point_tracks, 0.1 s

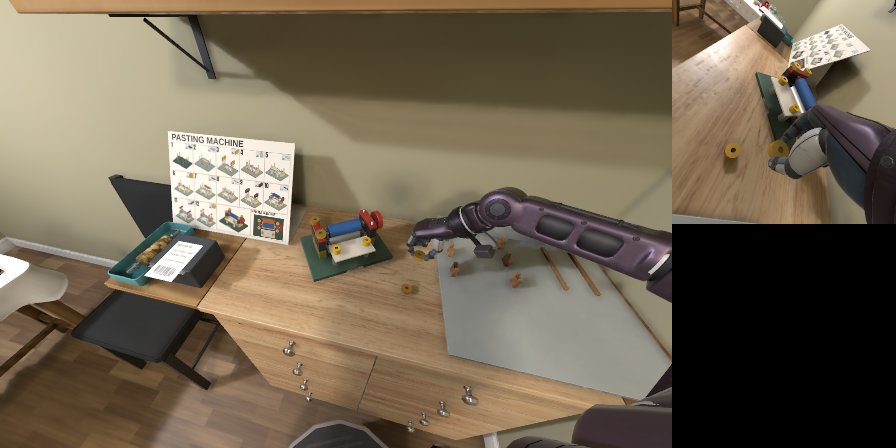R 201 73 537, 0 73 69, -88 -33 34, 11, tips 13 23 104, 13 55 105, 5 38 53, -9 35 48, -18 35 43. Base. Camera 526, 0 -73 -68
0: (434.0, 216.1, 0.455)
1: (425.2, 255.9, 0.532)
2: (412.3, 251.2, 0.543)
3: (0.013, 0.023, 0.104)
4: (0.013, 0.055, 0.105)
5: (0.005, 0.038, 0.053)
6: (-0.009, 0.035, 0.048)
7: (-0.018, 0.035, 0.043)
base: (0.000, 0.000, 0.000)

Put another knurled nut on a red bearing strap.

0: (429.7, 200.6, 0.447)
1: (419.3, 242.7, 0.526)
2: (410.6, 240.0, 0.532)
3: (0.015, 0.043, 0.098)
4: (0.016, 0.035, 0.098)
6: (-0.009, 0.036, 0.047)
7: (-0.018, 0.036, 0.043)
